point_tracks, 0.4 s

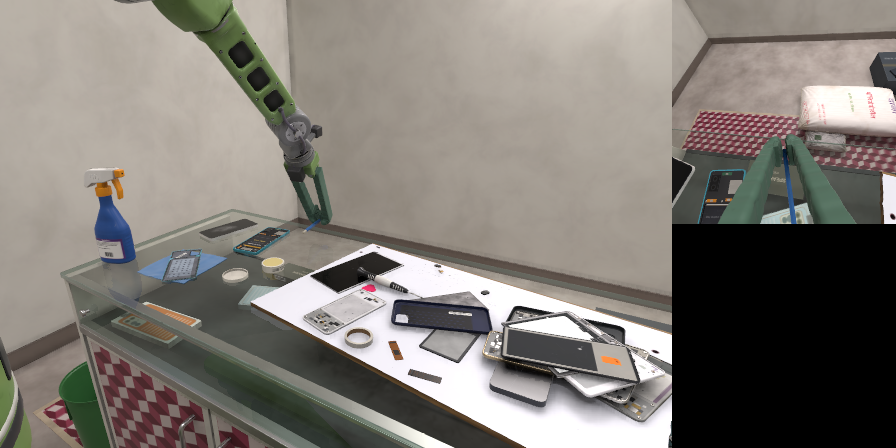R -43 -24 1115, 18 58 79, 94 13 -31, 6. Camera 421, -2 -94 -35
0: (308.8, 184.5, 1.020)
1: (314.5, 213.3, 1.119)
2: (323.6, 214.5, 1.111)

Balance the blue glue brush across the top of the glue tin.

0: (303.0, 189.6, 0.978)
1: (305.3, 219.2, 1.077)
2: (312.7, 220.7, 1.073)
